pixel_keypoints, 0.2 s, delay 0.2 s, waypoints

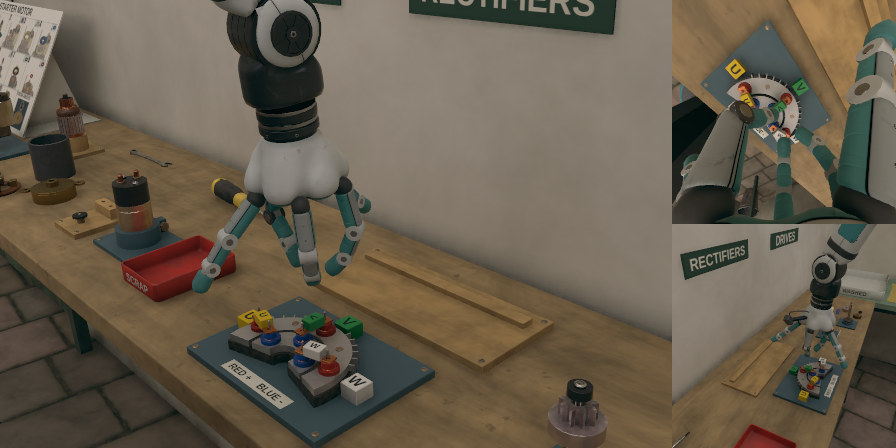R -27 41 824, 12 88 46, 64 28 -71, 30, tips 0 -23 147, 110 -36 131, 13 18 147, -13 18 146, -112 -37 129. Camera 1309, -5 -92 -40

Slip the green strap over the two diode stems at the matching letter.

R433309453459451472491468465t500500500i503499497m500500500r500500500l500500500
